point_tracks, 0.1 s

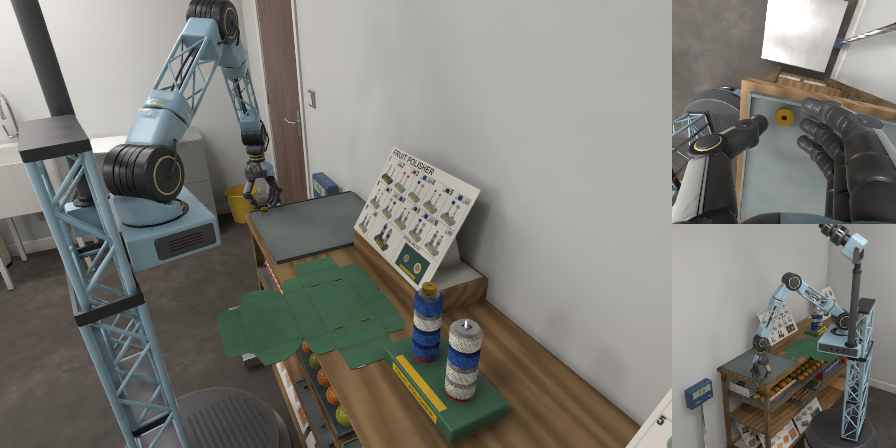R -296 -89 1717, 5 89 45, 85 -27 45, 42, tips 0 -34 176, 30 31 178, 0 32 178, -30 31 178. Base. Camera 740, -5 -89 -45
0: (258.5, 173.1, 1.663)
1: (255.1, 202.9, 1.703)
2: (269.3, 199.2, 1.731)
3: (0.000, -0.034, 0.176)
4: (0.030, 0.031, 0.178)
5: (0.000, 0.032, 0.178)
6: (-0.030, 0.031, 0.178)
base: (0.000, 0.000, 0.000)

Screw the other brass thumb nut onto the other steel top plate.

0: (259.0, 177.0, 1.671)
1: (255.6, 206.5, 1.711)
2: (269.8, 202.8, 1.738)
3: (0.000, -0.034, 0.175)
